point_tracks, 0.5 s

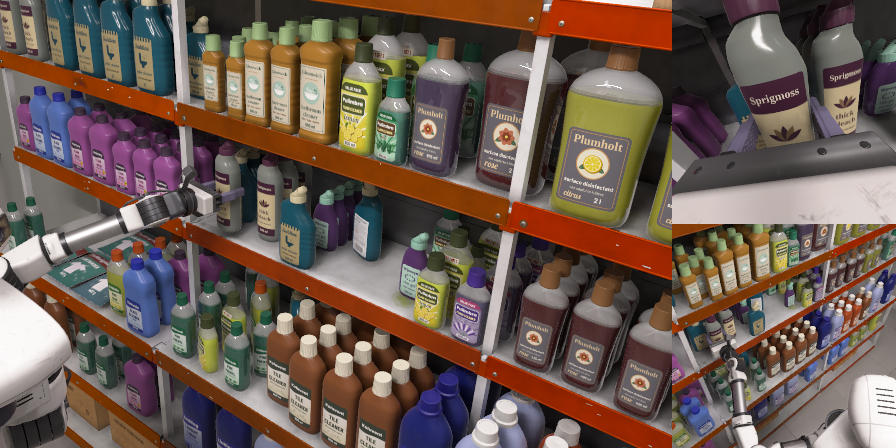R -270 -92 1628, 69 -28 67, 72 34 -61, 64. Base. Camera 1829, 4 -90 -43
0: (189.8, 198.9, 1.549)
1: (219.4, 182.0, 1.654)
2: (239.8, 192.1, 1.603)
base: (0.000, 0.000, 0.000)

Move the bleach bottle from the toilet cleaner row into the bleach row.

0: (198.1, 205.5, 1.513)
1: (226.0, 187.1, 1.619)
2: (247.7, 196.8, 1.572)
